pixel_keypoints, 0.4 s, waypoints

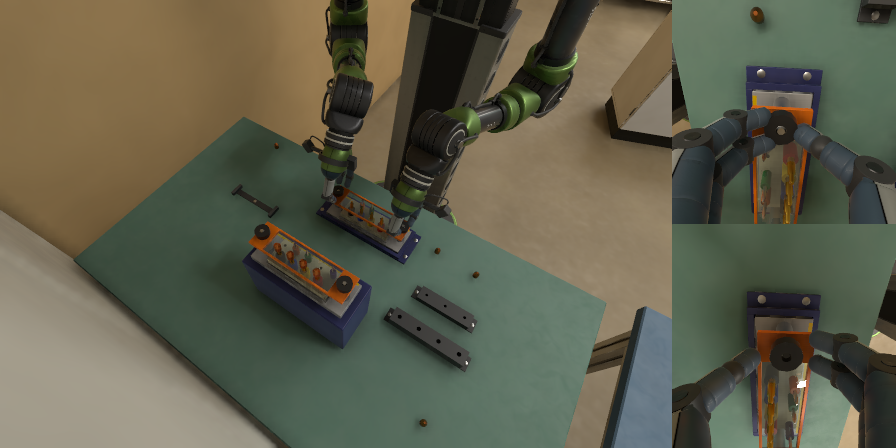R 5 -84 847, 3 50 86, 45 -78 44, 40, tips 0 -29 145, 12 29 147, -12 28 146. L 150 4 797, 2 53 85, -60 69 -41, 15, tips 0 16 144, 12 -19 146, -12 -13 145. Base. Camera 763, -2 -53 -85

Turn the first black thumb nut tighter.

R505398500499463496512434501t500498500i500502500m500503500 L572456503562507506566498498t500479490i500522491m500511495 B500500500
